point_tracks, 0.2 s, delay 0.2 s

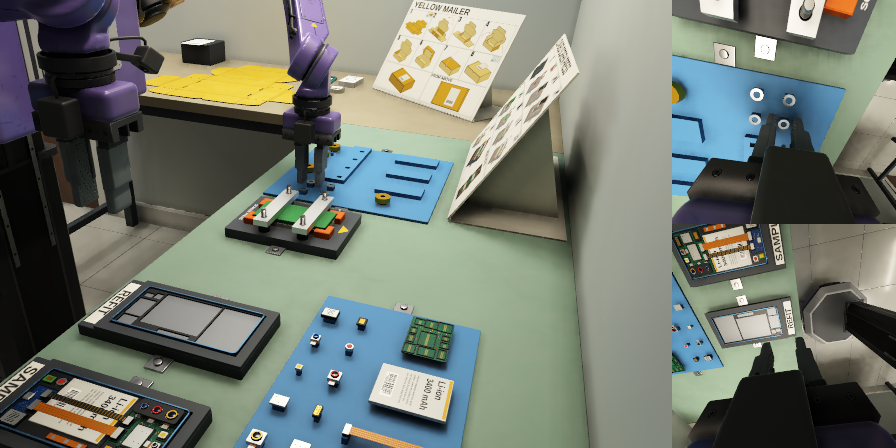R -254 -31 593, -4 89 46, -95 -18 27, 33. L -47 -89 1020, -4 89 46, -95 -18 27, 24. Base. Camera 411, 4 -89 -46
0: (81.5, 83.6, 0.538)
1: (121.5, 198.7, 0.586)
2: (80.8, 190.7, 0.600)
10: (311.0, 112.5, 0.965)
11: (299.1, 173.7, 1.026)
12: (321.0, 177.3, 1.014)
base: (0.000, 0.000, 0.000)

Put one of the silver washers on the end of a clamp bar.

0: (81.2, 83.6, 0.538)
1: (121.2, 198.7, 0.586)
2: (80.5, 190.8, 0.600)
10: (311.1, 113.1, 0.966)
11: (305.2, 175.2, 1.024)
12: (315.2, 176.9, 1.018)
